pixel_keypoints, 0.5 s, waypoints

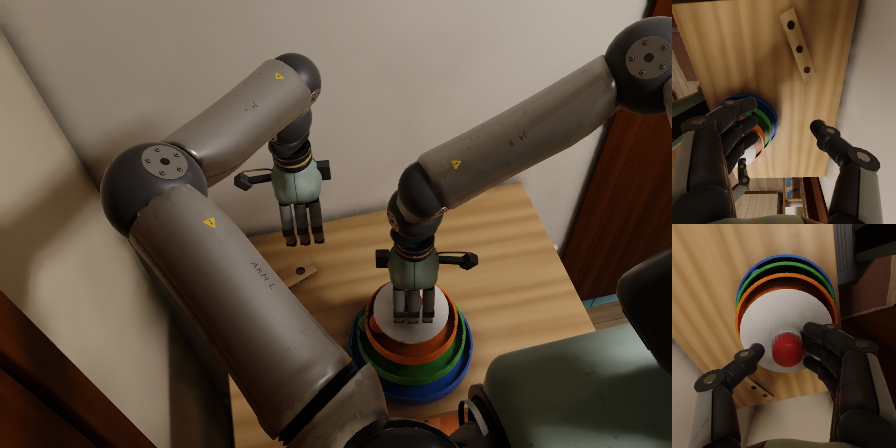R 127 122 1047, 8 60 80, -3 80 -60, 47, tips 0 -32 145, 23 30 146, 0 32 147, -23 30 146. L -53 -8 1063, 8 61 79, -6 -79 61, 62, tips 0 40 145, 23 -39 147, 0 -39 147, -23 -38 147. Base. Camera 1101, -8 -60 -80

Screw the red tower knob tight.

R574547500556597491589618509t500499500i500501500m500499500r500500500 L459420500468464500469520500t500501500i500501500m500500500r500500500 B500500500
